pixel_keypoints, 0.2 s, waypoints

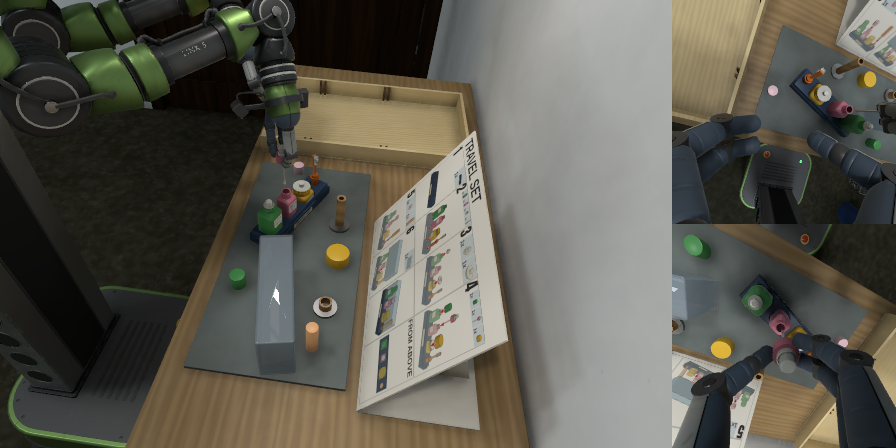R -100 -132 853, -7 65 75, -38 -72 58, 18, tips 0 -18 145, 12 17 147, -12 17 147. L -148 -270 959, 35 76 55, 10 55 -83, 42, tips 0 30 129, 12 -29 130, -12 -29 130. Base. Camera 713, 5 -69 -72

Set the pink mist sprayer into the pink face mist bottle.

R445316503449403508446392497t500513495i500490496m500489496 L404228500430316503431304498t500500500i500500500m500500500 B500500500
